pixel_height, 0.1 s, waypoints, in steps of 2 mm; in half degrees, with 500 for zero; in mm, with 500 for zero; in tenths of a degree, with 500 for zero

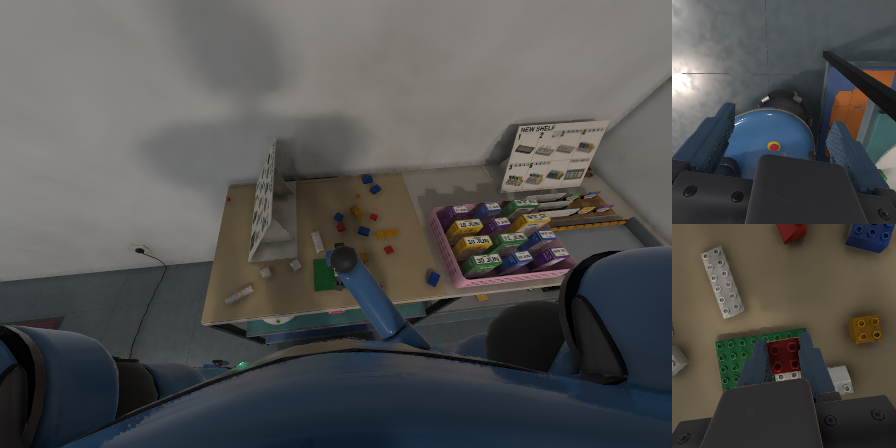R 10 757 355, -5 88 47, 99 -1 12, 30. L -459 1081 -31, 0 100 0, 6 0 100, 94. Base. Camera 1681, 0 84 55, 100 0 0

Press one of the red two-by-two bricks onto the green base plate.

R337257454499501500489 L219378300500500499500 B500499500
